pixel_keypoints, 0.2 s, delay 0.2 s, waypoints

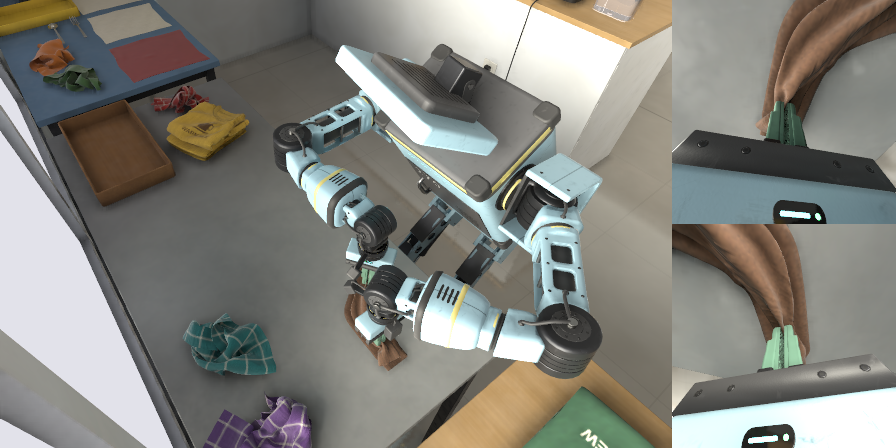R 81 138 1105, -2 64 76, -95 -25 19, 3. L 98 258 999, 1 64 76, 80 -47 39, 3. Base. Camera 954, 0 -65 -76

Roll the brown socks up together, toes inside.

R535538502537582501525578503 L547629502548663503538674500 B500500500
